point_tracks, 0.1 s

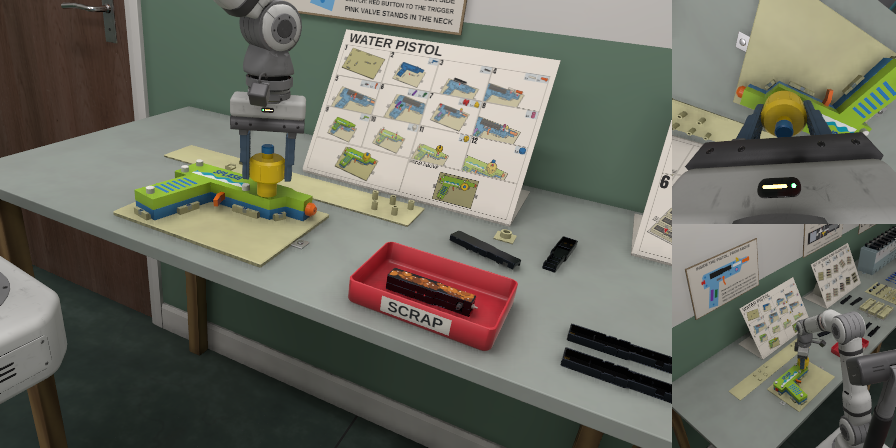R -110 -84 883, -8 89 44, -100 -5 -7, 55. Base. Camera 397, 8 -89 -44
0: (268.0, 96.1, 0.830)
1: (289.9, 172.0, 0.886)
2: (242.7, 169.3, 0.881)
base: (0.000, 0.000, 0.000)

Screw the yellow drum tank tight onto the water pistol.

0: (268.1, 96.2, 0.830)
1: (295.8, 172.9, 0.885)
2: (236.9, 168.6, 0.882)
